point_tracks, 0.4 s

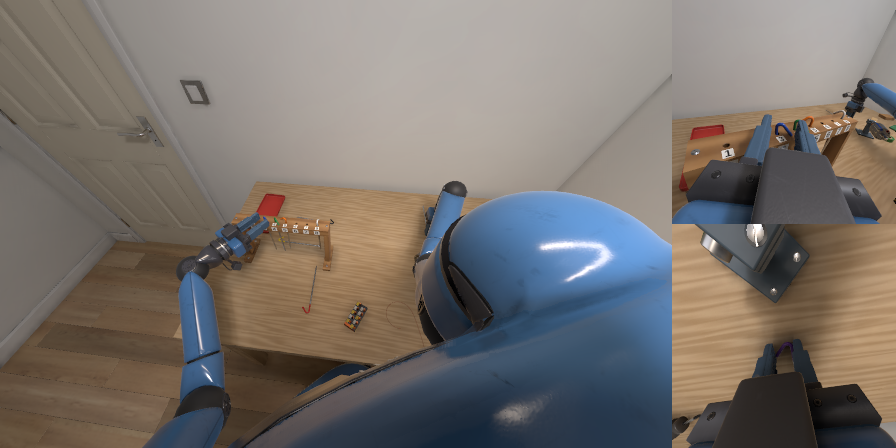R 397 34 933, -2 64 77, -99 -10 6, 26. L -240 -10 710, 62 -59 51, 78 48 -40, 35. Base. Head -33 50. Camera 1538, 0 -64 -77
0: (441.4, 211.5, 0.840)
1: (436.0, 231.6, 0.931)
2: (424.7, 230.5, 0.934)
10: (226.1, 244.1, 0.648)
11: (264.9, 224.1, 0.699)
12: (253.6, 215.9, 0.721)
base: (0.000, 0.000, 0.000)
head: (-0.575, 0.871)

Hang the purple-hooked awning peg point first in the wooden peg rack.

0: (431.0, 201.6, 0.825)
1: (416.6, 220.1, 0.924)
2: (412.7, 220.7, 0.917)
10: (195.7, 238.6, 0.609)
11: (241.2, 223.7, 0.673)
12: (230.9, 215.3, 0.697)
